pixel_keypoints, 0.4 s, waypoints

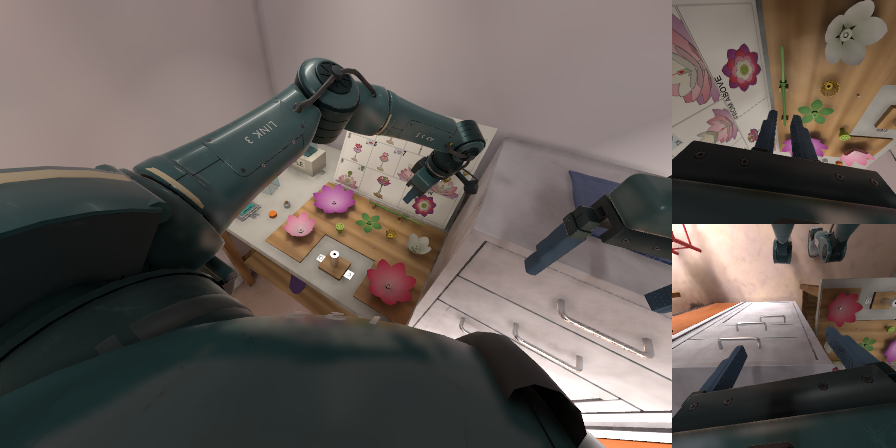R 296 64 255, 0 65 76, -93 -29 24, 110. L 210 -78 627, -20 41 89, -74 53 -41, 20. Base. Head 34 49. Camera 536, 0 -65 -76

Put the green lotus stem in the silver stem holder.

R882471500 L579448647555484623560471623 B500500500
